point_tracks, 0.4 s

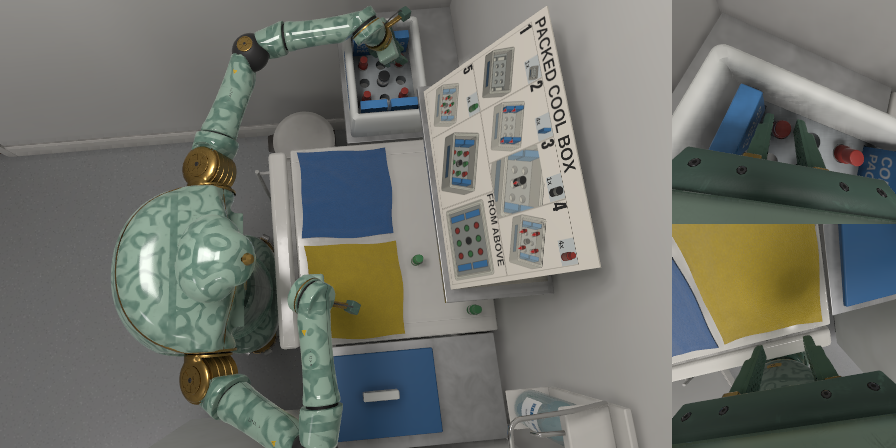R -48 186 1111, 0 21 98, 5 98 -21, 50. L 181 -471 1315, 54 3 84, 26 94 -20, 28. Base. Camera 1277, 0 -21 -98
0: (312.6, 299.5, 0.994)
1: (314.1, 287.1, 1.118)
2: (315.4, 317.1, 1.104)
10: (380.2, 38.3, 1.214)
11: (402.5, 61.4, 1.310)
12: (397.5, 46.4, 1.320)
base: (0.000, 0.000, 0.000)

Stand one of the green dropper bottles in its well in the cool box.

0: (312.4, 299.7, 0.994)
1: (314.0, 287.2, 1.118)
2: (315.3, 317.2, 1.104)
10: (381.1, 23.9, 1.137)
11: (404.7, 49.7, 1.233)
12: (399.4, 33.9, 1.243)
